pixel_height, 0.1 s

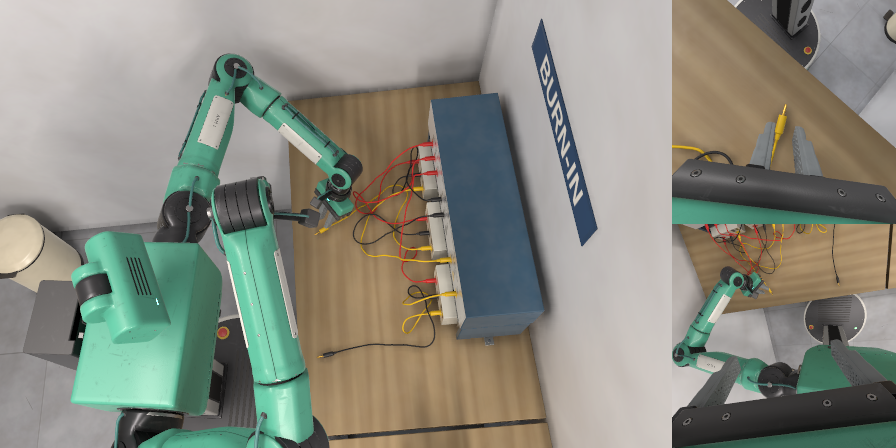R -194 961 404, -2 97 26, 6 26 -96, 110. L -149 1556 665, -34 91 -25, -58 1 81, 22. Base. Camera 1611, -7 92 39, 100 8 0

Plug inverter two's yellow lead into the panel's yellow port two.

R266224650 L324223038500507500500 B500500500
